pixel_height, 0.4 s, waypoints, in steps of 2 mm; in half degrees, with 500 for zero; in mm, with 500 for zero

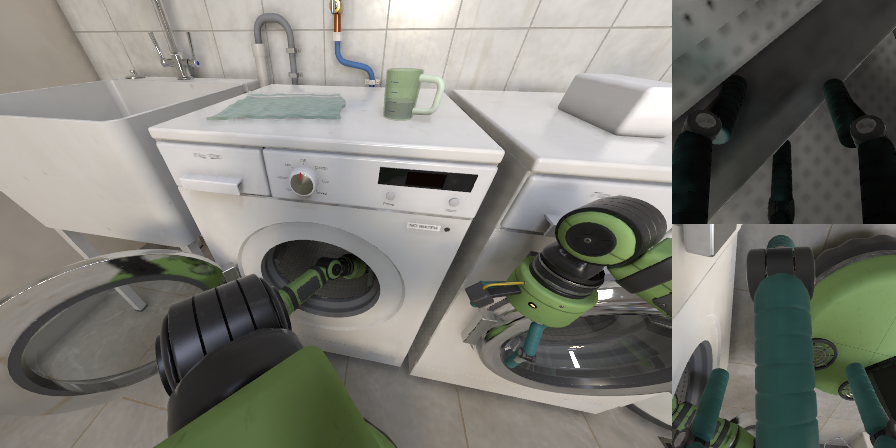R 293 387 185, 0 100 0, 56 0 -83, 102. L 137 654 563, 70 51 51, -32 -41 85, 57. Camera 970, 0 63 78, 100 0 0

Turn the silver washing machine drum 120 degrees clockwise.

R504329292 L357268137508500539499
